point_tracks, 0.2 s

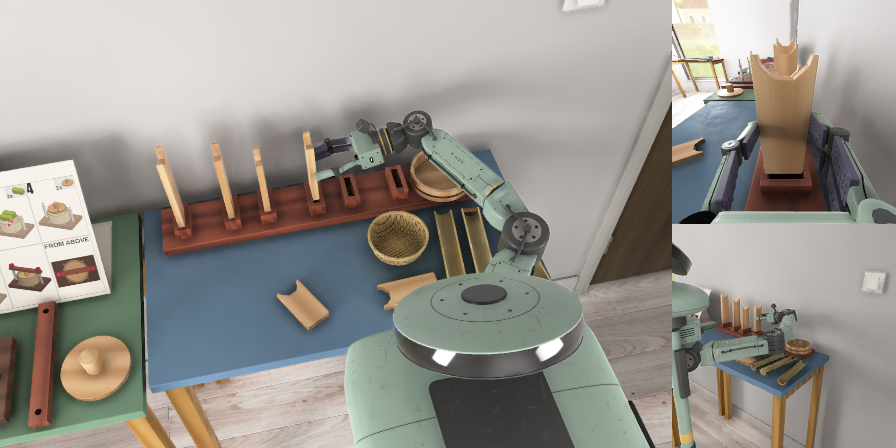R -40 -142 1610, -95 32 8, -20 -76 62, 61. Base. Camera 1341, -5 -61 -79
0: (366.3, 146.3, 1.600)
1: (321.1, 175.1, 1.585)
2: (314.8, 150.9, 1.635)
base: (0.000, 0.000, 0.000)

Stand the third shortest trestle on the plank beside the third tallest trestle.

0: (366.8, 146.1, 1.603)
1: (321.2, 173.1, 1.590)
2: (315.7, 151.7, 1.634)
